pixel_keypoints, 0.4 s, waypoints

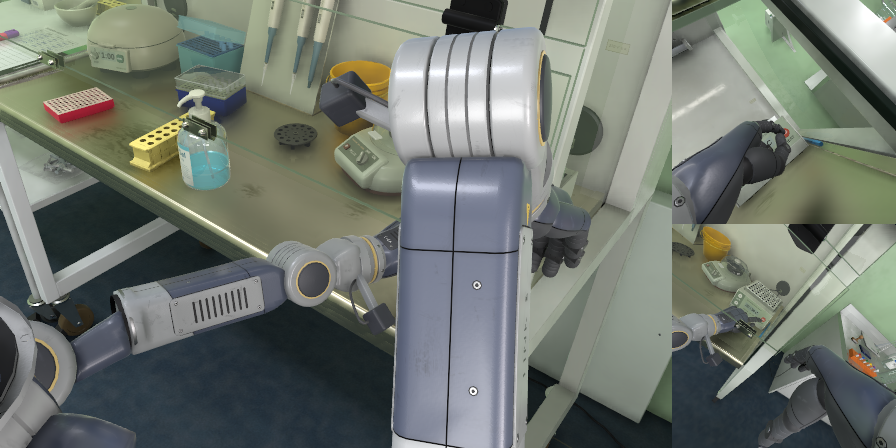R 122 52 506, -2 81 59, 63 -44 63, 96, tips 15 -12 123, 21 106 124, 4 106 125, -13 107 122, -28 104 102. L 161 61 849, 59 40 70, -65 75 12, 0, tips 33 -78 94, 29 -110 121, 5 -40 64, -10 -38 58, -22 -38 55. Camera 1348, 2 -81 -59

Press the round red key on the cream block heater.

R677402501612653501681544500 L585513520623570518633554518i500500500m500500501r500500500l500500500
